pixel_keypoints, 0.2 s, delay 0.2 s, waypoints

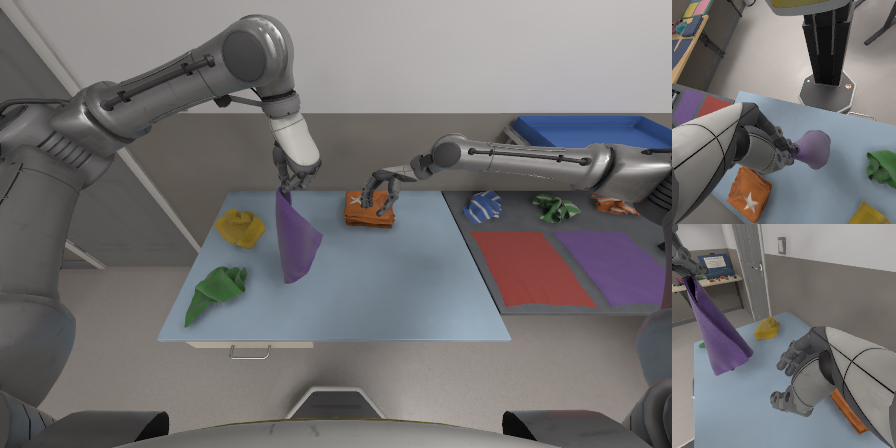R 103 -47 630, -39 86 33, -67 -51 55, 34, tips 14 26 134, 25 76 135, 6 76 135, -11 76 131. L -106 -88 489, -34 39 85, -70 -71 4, 0, tips 18 -47 134, 27 -56 136, 6 -49 134, -12 -51 131. Base. Head 0 48. Camera 1500, 0 -67 -75

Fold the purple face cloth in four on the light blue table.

R549417550539482535522467534t499498500i500500500m500499500r500500500 L450384487448430510452442504t506461477i491527487m499509494r500499500 B500501500
